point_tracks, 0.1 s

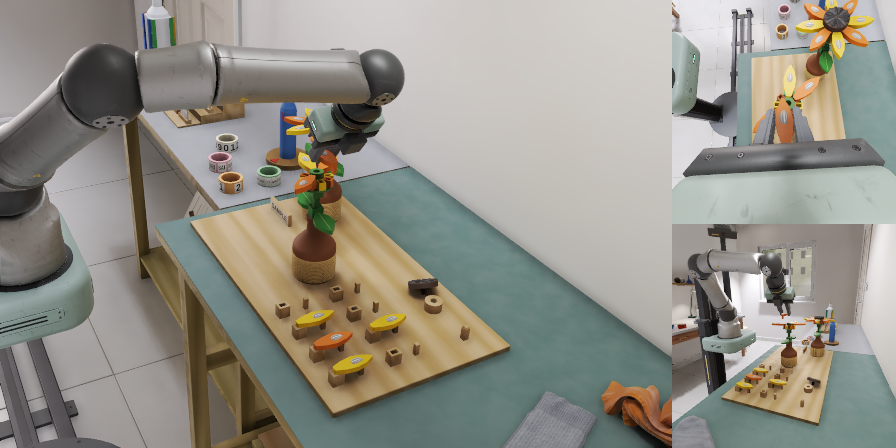R -20 -118 1234, -34 38 86, 86 -23 45, 24. Base. Camera 816, 5 -85 -52
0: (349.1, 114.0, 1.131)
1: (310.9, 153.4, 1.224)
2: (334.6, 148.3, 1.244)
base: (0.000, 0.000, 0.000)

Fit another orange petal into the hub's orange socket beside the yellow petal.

0: (344.3, 103.5, 1.147)
1: (307.8, 143.8, 1.238)
2: (317.3, 140.8, 1.249)
